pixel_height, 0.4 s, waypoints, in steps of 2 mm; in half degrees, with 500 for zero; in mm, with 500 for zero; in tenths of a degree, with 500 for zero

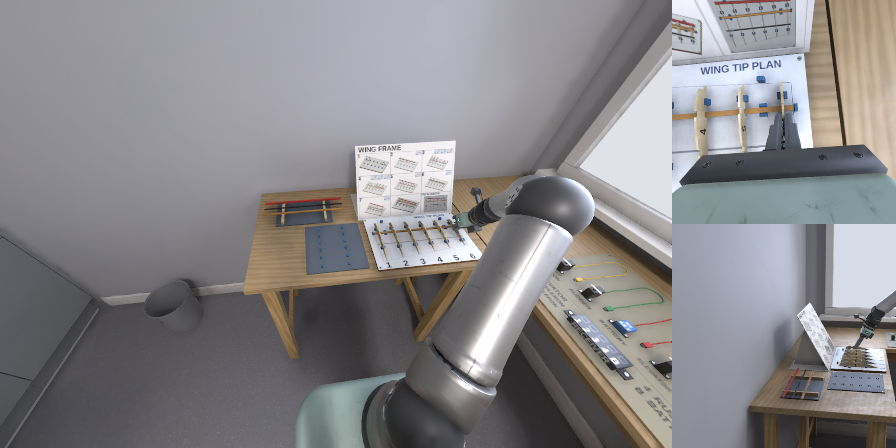R 475 618 631, -6 87 49, 99 0 12, 2. Base. Camera 1500, 0 69 72, 100 0 0

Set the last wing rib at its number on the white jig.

R455227439500499500498 B500500500
